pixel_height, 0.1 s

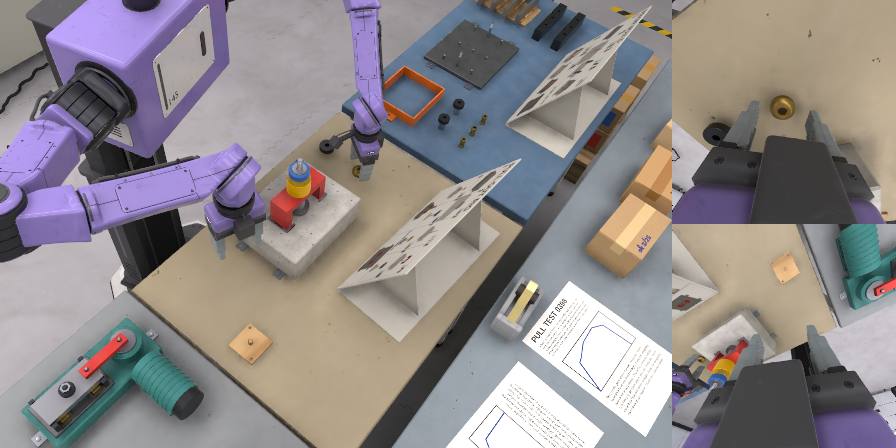R -105 954 602, -1 100 0, -85 0 -52, 62. L 166 1226 1034, 0 100 0, 28 0 -96, 67. Base. Camera 1237, 7 82 56, 100 -8 0

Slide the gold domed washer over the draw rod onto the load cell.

R237242283 L359168000500500500500 B500500500
